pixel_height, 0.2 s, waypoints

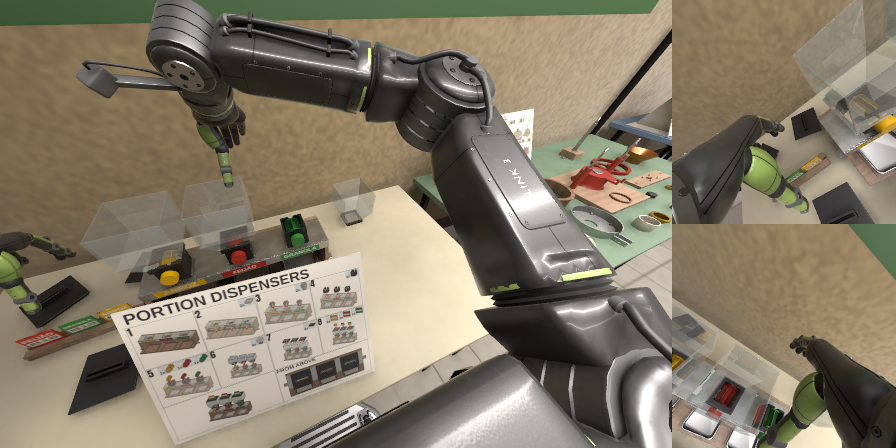R -215 230 397, -2 100 1, -37 -2 93, 96, tips 15 -28 114, 21 122 114, 4 122 115, -12 123 112, -29 119 91. L -528 364 223, 0 100 0, 36 0 -93, 96, tips 15 13 123, 24 -106 124, 6 -107 125, -10 -40 66, -22 -39 60. Base. Head -21 45. Camera 614, 0 70 71, 100 0 0

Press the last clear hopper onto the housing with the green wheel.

R249155387500500500500t500500500i500500500m500500500r500500500l500500500 L049277250500500500500t500500500i500501500m500500500r500500500l501500500 B500500500
